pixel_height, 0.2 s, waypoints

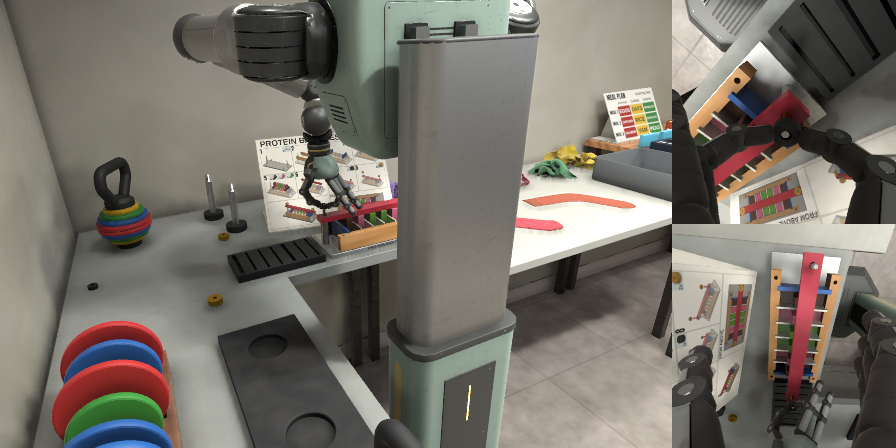R 157 288 1253, 0 100 0, 55 0 -83, 126, tips 0 -76 145, 23 74 147, 0 74 147, -23 74 147. L -49 426 1114, 4 100 -3, -92 5 39, 17, tips 0 20 128, 23 -91 139, 0 -15 132, -23 -91 139. Base. Camera 548, -2 39 92, 100 4 0

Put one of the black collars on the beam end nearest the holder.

R394141260500500500499t500501500i500499500m500499500r500500500 L324209114500500500485t500498499i500500500m500506498r500499499 B500500500
